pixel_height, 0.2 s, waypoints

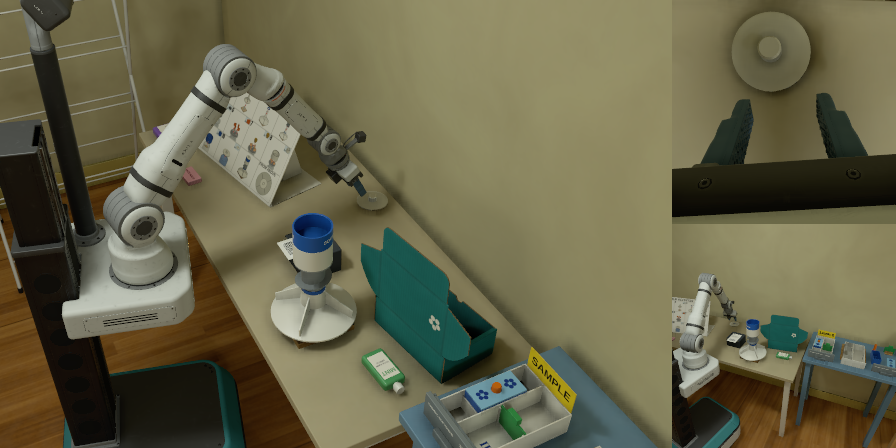R 68 1312 1811, 40 88 27, 57 0 -82, 50. Base. Camera 1409, 1 62 78, 100 -1 0

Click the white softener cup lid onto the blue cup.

R354185086501498499500 B500500500
